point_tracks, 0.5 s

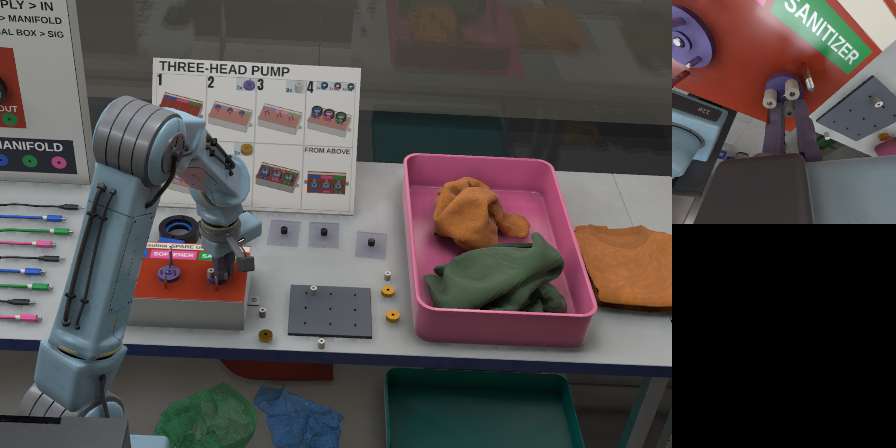R -201 83 1647, -6 79 61, 71 -40 58, 11. Camera 1177, 5 -79 -61
0: (219.1, 216.1, 1.574)
1: (213.5, 274.4, 1.638)
2: (227.3, 266.8, 1.656)

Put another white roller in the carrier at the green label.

0: (219.2, 216.4, 1.574)
1: (210.1, 276.5, 1.634)
2: (230.6, 265.3, 1.661)
